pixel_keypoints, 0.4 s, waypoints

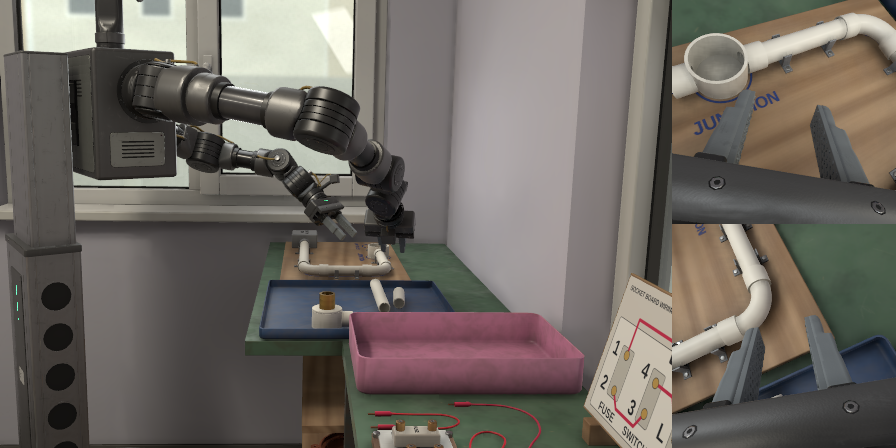R 135 53 1698, 14 56 82, 98 5 -20, 34. L 29 26 1961, 64 69 -33, -56 13 -82, 46. Base. Camera 437, 2 -99 -17

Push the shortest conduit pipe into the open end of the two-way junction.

R562509444549553446573554449 L476469482487520475506516469
